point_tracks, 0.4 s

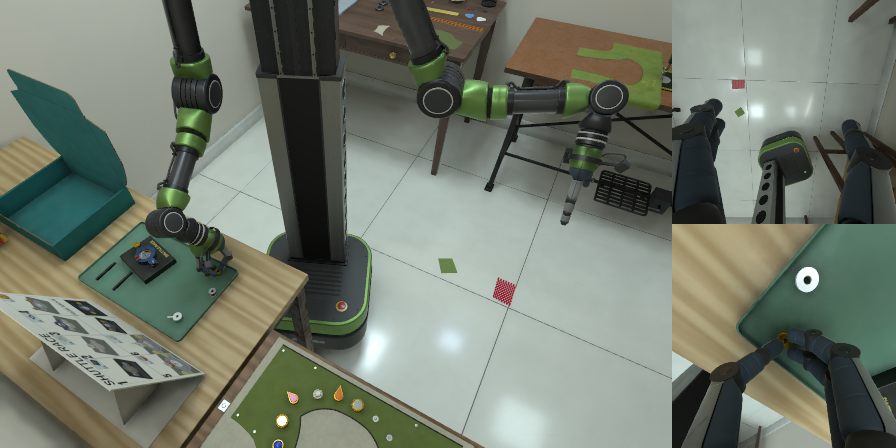R -338 125 1217, 3 65 76, -94 27 -20, 3, tips 0 -9 145, 12 12 147, -12 10 147. L 571 -60 1028, 16 71 69, -56 64 -53, 126, tips 0 75 145, 12 -74 147, -12 -74 147. Base. Camera 1022, -3 -65 -76
0: (205.4, 240.6, 1.126)
1: (220.2, 265.7, 1.219)
2: (212.2, 268.1, 1.214)
3: (0.000, -0.009, 0.145)
4: (0.012, 0.012, 0.147)
5: (-0.012, 0.010, 0.147)
10: (584.5, 157.3, 0.945)
11: (564.4, 217.3, 0.989)
12: (580.4, 180.1, 1.066)
13: (0.000, 0.075, 0.145)
14: (0.012, -0.074, 0.147)
15: (-0.012, -0.074, 0.147)
base: (0.000, 0.000, 0.000)

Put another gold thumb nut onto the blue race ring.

0: (192.4, 235.5, 1.114)
1: (207.6, 260.8, 1.209)
2: (200.9, 264.0, 1.202)
3: (0.000, 0.003, 0.139)
4: (0.012, 0.002, 0.143)
5: (-0.012, 0.000, 0.143)
10: (584.4, 157.3, 0.945)
11: (564.4, 217.3, 0.989)
12: (580.4, 180.2, 1.066)
